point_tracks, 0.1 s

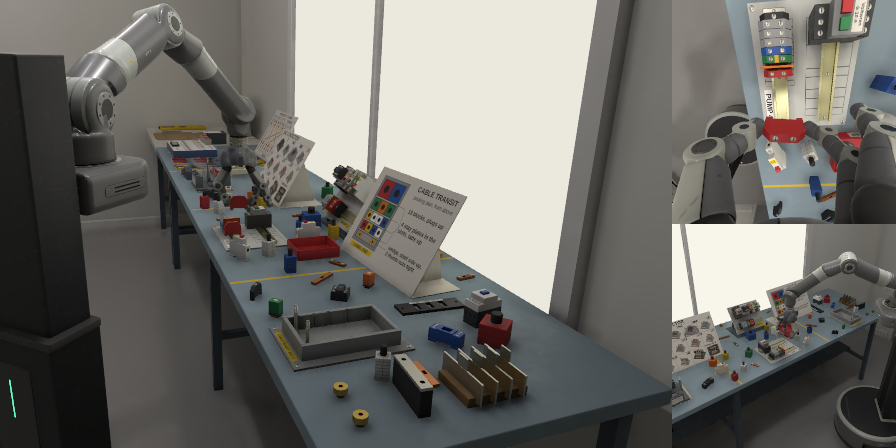R -314 -78 1824, -4 96 29, 96 -3 26, 49, tips 0 -37 175, 30 95 176, 0 35 178, -30 95 176. Base. Camera 608, 3 -96 -29
0: (237.6, 162.1, 1.790)
1: (226.8, 199.2, 1.815)
2: (248.5, 198.7, 1.833)
3: (0.000, -0.037, 0.175)
4: (0.030, 0.095, 0.176)
5: (0.000, 0.035, 0.178)
6: (-0.030, 0.095, 0.176)
base: (0.000, 0.000, 0.000)

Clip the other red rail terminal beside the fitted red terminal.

0: (235.6, 165.9, 1.833)
1: (227.8, 202.1, 1.859)
2: (244.2, 201.2, 1.878)
3: (0.000, -0.012, 0.168)
5: (0.000, -0.003, 0.164)
